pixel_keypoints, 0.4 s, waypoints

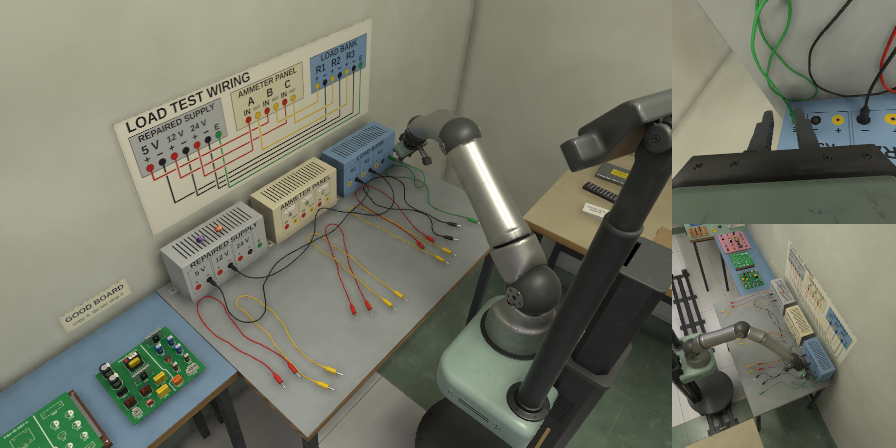R 246 -241 1701, -6 25 97, -84 51 -19, 26. Base. Camera 1868, -1 -74 -67

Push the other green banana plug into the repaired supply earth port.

R582383471591407464577408475 B500500500
